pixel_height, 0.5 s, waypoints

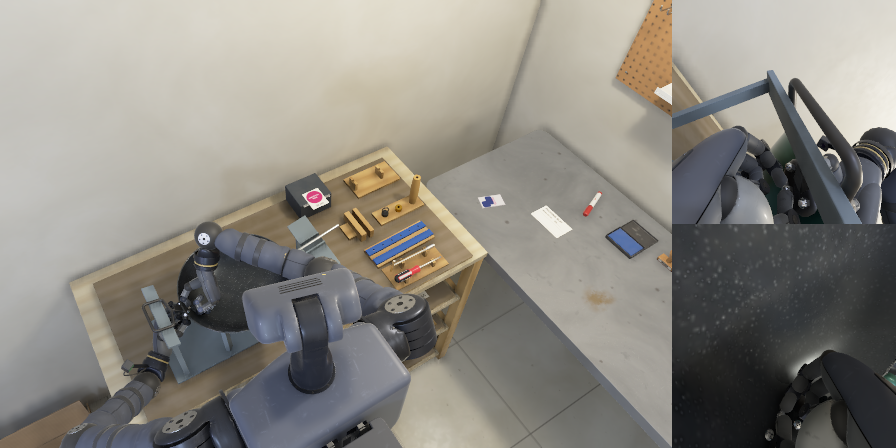R -368 1309 739, -71 52 -49, 69 64 -33, 0, tips 17 35 105, 19 54 107, 7 44 66, -10 41 59, -21 39 54. L -370 1313 745, 79 -37 48, 52 0 -86, 0, tips 18 -37 106, 19 -55 108, 7 -44 68, -10 -41 60, -22 -41 55. Base. Camera 1478, 1 78 62, 100 -2 0

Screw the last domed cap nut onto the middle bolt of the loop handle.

R188309168536478521500t500498500i500502500m500500500r500501499l500500500 L187308165t500498499i500502499m500500500r500500500l500500500 B500500500
